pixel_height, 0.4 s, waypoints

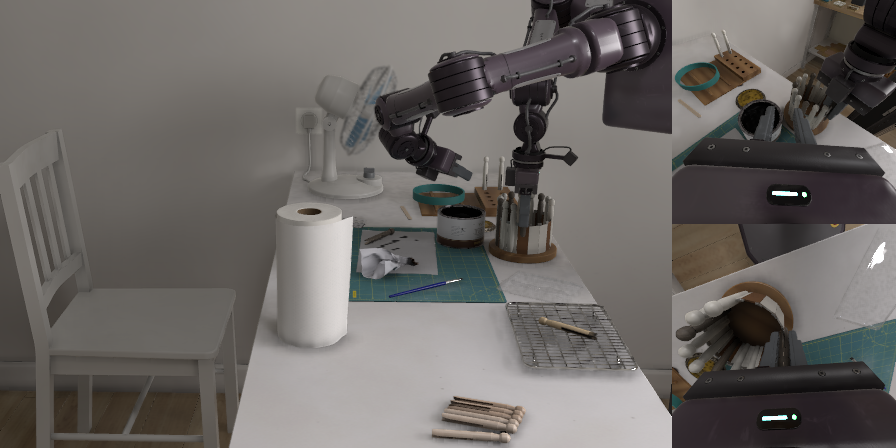R 409 593 1883, 0 100 0, -22 0 -98, 13. L 273 500 1925, 69 48 54, 62 0 -79, 26. Base. Camera 687, 0 31 95, 100 0 0

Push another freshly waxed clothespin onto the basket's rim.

R523223083501500500488 L459172187 B500500500
